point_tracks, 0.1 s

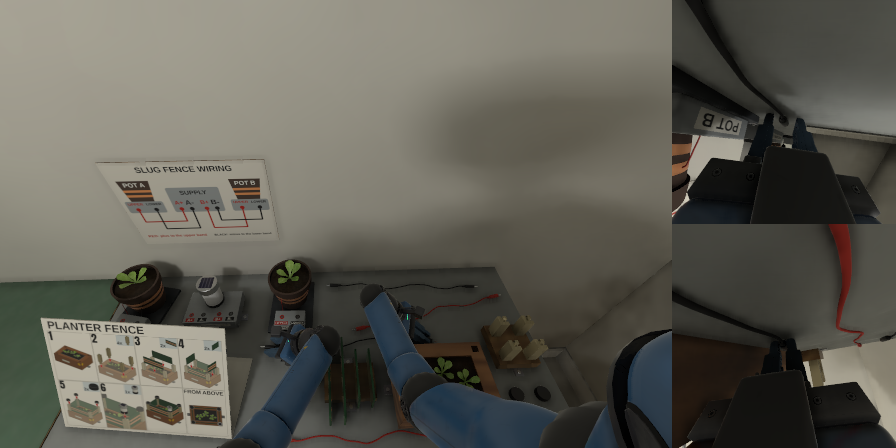R 264 339 894, 72 61 32, 26 -67 70, 11. L -184 358 873, -71 32 63, -31 66 -68, 30. Base. Camera 1732, 0 -72 -69
0: (396.8, 315.5, 0.856)
1: (422.8, 340.9, 0.884)
2: (423.3, 331.4, 0.905)
10: (297.9, 343.0, 0.797)
11: (268.1, 353.8, 0.856)
12: (275.9, 337.8, 0.890)
base: (0.000, 0.000, 0.000)

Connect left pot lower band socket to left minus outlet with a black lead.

0: (397.0, 315.5, 0.859)
1: (422.8, 339.1, 0.891)
2: (423.1, 332.9, 0.905)
10: (297.4, 341.6, 0.793)
11: (267.4, 352.6, 0.851)
12: (275.3, 336.6, 0.885)
